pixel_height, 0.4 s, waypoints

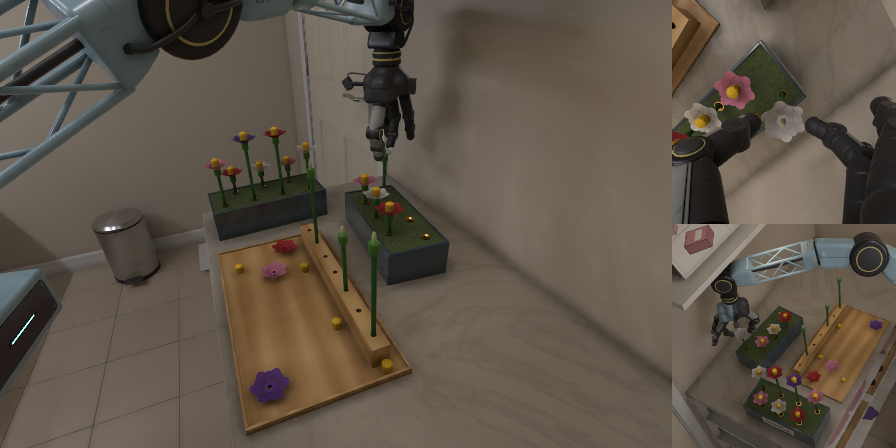R 103 281 826, 1 100 2, 46 -2 89, 50, tips 0 -39 175, 30 102 173, 0 35 177, -30 101 173. Camera 479, -3 51 86, 100 5 0

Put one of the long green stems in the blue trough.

R384140210500500500507t500498501i500517489m500504501r500517489
